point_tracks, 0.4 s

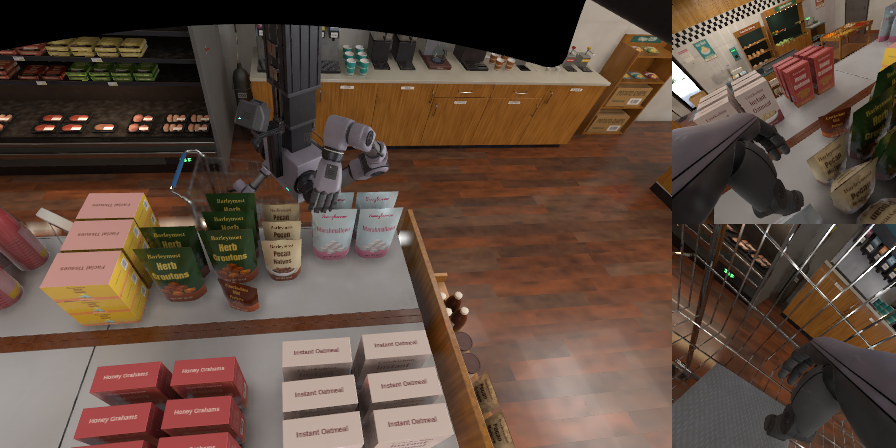R -623 -186 2367, 0 66 75, -6 -75 66, 50, tips 15 14 124, 23 79 125, 5 79 125, -14 80 122, -35 80 109. L -67 -76 1052, -30 56 77, 4 -80 60, 50, tips 15 -14 125, 23 -79 126, 5 -80 125, -14 -80 122, -35 -80 109. Base. Camera 2407, 7 -65 -75
0: (241.3, 183.1, 2.277)
1: (244.2, 199.7, 2.343)
2: (245.4, 192.6, 2.390)
3: (0.015, 0.014, 0.124)
4: (0.023, 0.079, 0.125)
5: (0.005, 0.079, 0.125)
6: (-0.014, 0.080, 0.122)
7: (-0.035, 0.080, 0.109)
10: (323.9, 172.0, 0.960)
11: (314.1, 189.8, 1.073)
12: (312.3, 207.2, 1.032)
13: (0.015, -0.014, 0.125)
14: (0.023, -0.079, 0.126)
15: (0.005, -0.080, 0.125)
16: (-0.014, -0.080, 0.122)
17: (-0.035, -0.080, 0.109)
base: (0.000, 0.000, 0.000)

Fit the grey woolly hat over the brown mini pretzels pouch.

0: (244.1, 183.8, 2.290)
1: (247.4, 200.1, 2.359)
2: (248.4, 192.9, 2.404)
3: (0.015, 0.014, 0.125)
5: (0.005, 0.079, 0.126)
7: (-0.035, 0.081, 0.109)
10: (323.8, 172.0, 0.960)
11: (314.0, 189.8, 1.074)
12: (312.3, 207.2, 1.032)
14: (0.023, -0.079, 0.125)
15: (0.005, -0.079, 0.126)
17: (-0.035, -0.081, 0.109)
